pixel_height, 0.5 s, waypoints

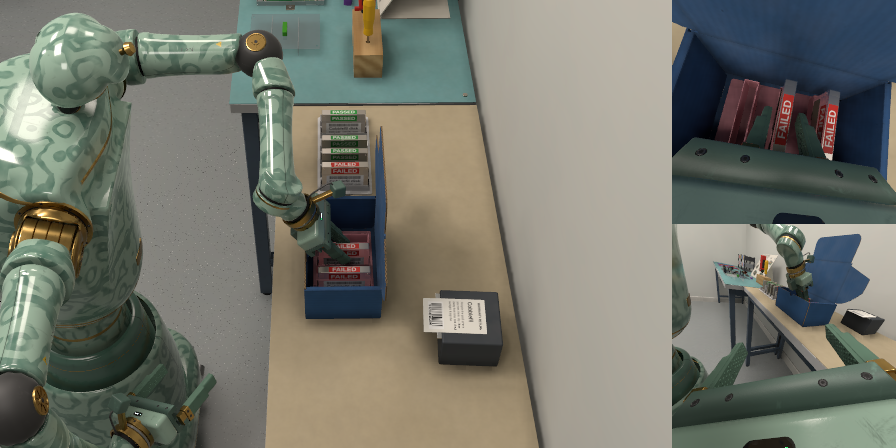R -259 1284 775, 49 7 87, 80 -42 -42, 110. L 16 1308 1079, 58 82 2, 2 1 -100, 34. Base. Camera 1375, 0 75 66, 100 0 0

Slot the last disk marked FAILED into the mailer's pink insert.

R183376091466495441500 L342234107500501500500 B500500500
